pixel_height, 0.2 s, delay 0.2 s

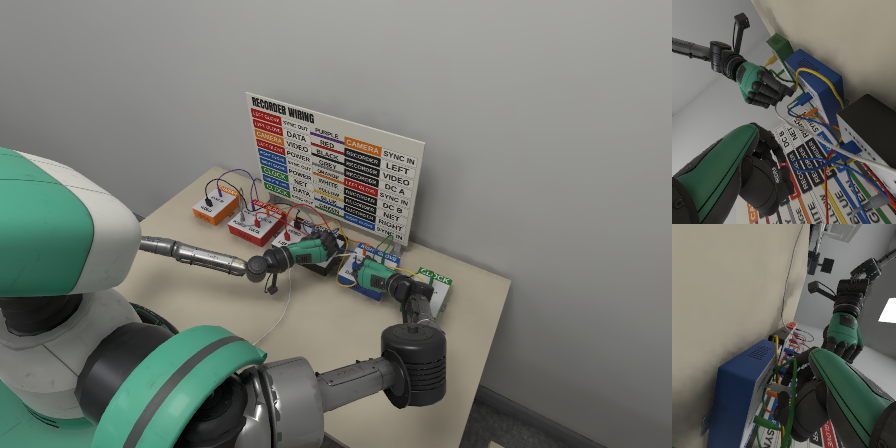R 86 845 682, 3 44 90, -100 -2 5, 1, tips 17 35 106, 20 56 109, 7 46 63, -10 43 55, -22 42 51. L -34 770 738, 36 5 93, -93 0 36, 0, tips 18 -37 106, 19 -57 108, 6 -44 74, -10 -40 66, -22 -39 59. Base. Camera 917, -1 70 71, 100 1 0

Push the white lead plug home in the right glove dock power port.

R370266074500513500499t502510495i501489494m500500499r500500501l500500500 L326233147500500500500t500500501i500500500m500500500r500500499l500500500 B500500500
